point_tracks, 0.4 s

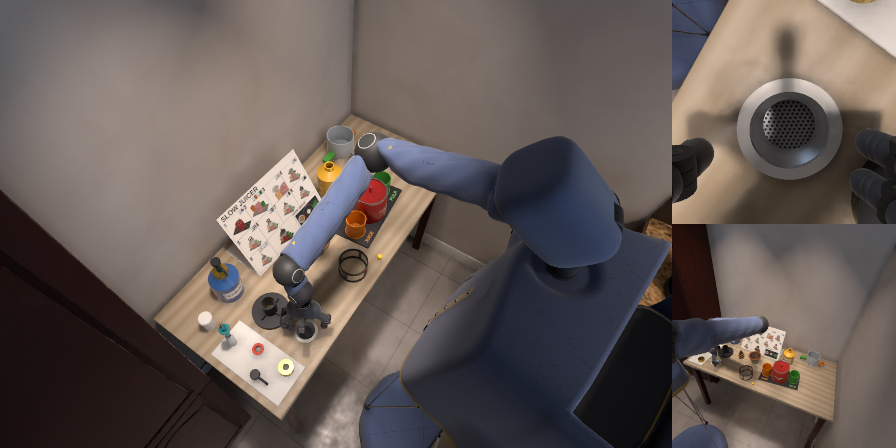R -103 347 1400, 1 57 82, -100 -6 5, 98, tips 0 -61 176, 15 59 178, -15 59 178. Base. Camera 1418, 0 -56 -83
0: (302.8, 309.2, 1.301)
1: (322.1, 323.8, 1.397)
2: (288.6, 321.5, 1.403)
3: (0.000, -0.061, 0.176)
4: (0.015, 0.059, 0.178)
5: (-0.015, 0.059, 0.178)
base: (0.000, 0.000, 0.000)

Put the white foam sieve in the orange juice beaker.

0: (301.1, 313.2, 1.296)
1: (320.6, 327.3, 1.393)
2: (286.8, 325.1, 1.398)
4: (0.015, 0.060, 0.178)
5: (-0.015, 0.060, 0.178)
